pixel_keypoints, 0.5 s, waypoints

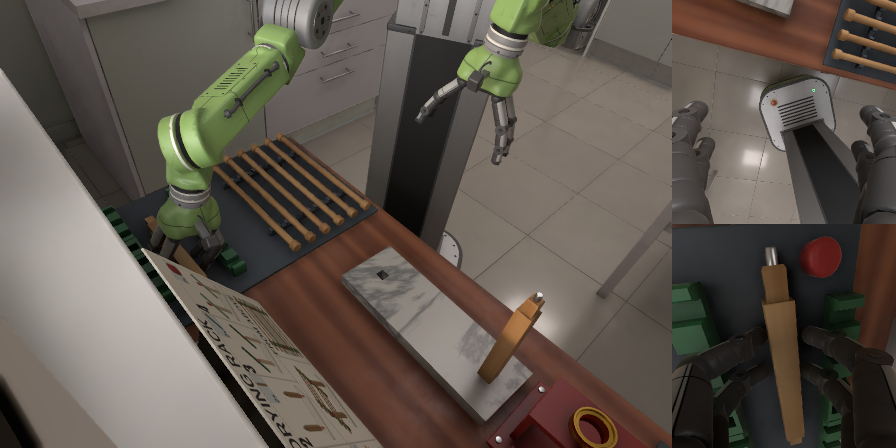R -261 67 785, -24 73 64, -77 26 -58, 29, tips 19 -21 146, 18 24 147, -18 22 147, -18 -22 146. L 220 -159 778, -19 69 69, -79 -53 31, 126, tips 18 74 147, 18 -74 147, -18 -74 147, -18 74 147. Base. Camera 652, 5 -69 -72

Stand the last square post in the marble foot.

R353479501361550496341561505t500503500i500492500m500496500r500505500 L655265501589333500663392500 B500500500
